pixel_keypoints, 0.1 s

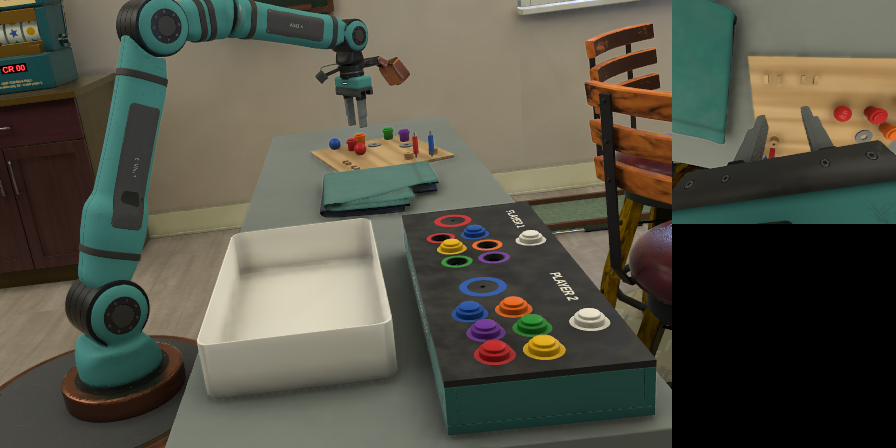R 57 -271 1934, 12 94 31, -52 -21 83, 45. Base. Camera 1238, -12 -94 -32

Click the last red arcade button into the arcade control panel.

R512274538523341538511338537 B500500500
